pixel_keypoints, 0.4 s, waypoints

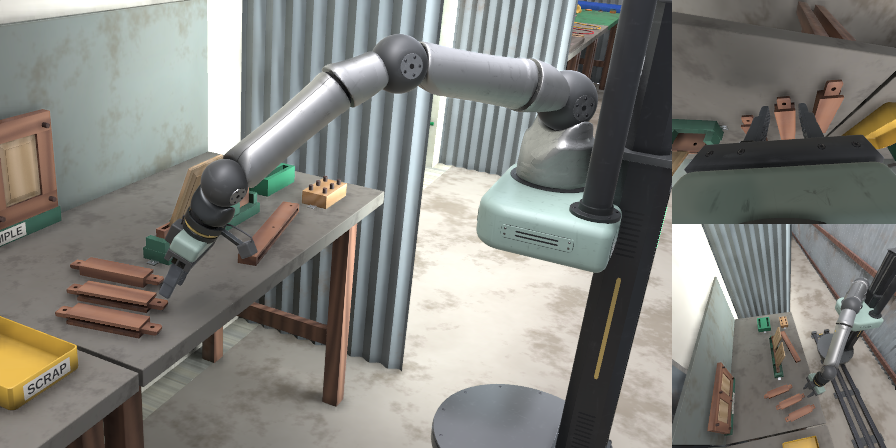R -285 104 1324, -47 77 44, -23 37 -90, 41. Base. Camera 690, 6 -92 -39

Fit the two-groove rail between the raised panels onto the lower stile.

R354538516336603515321627515 B500500500
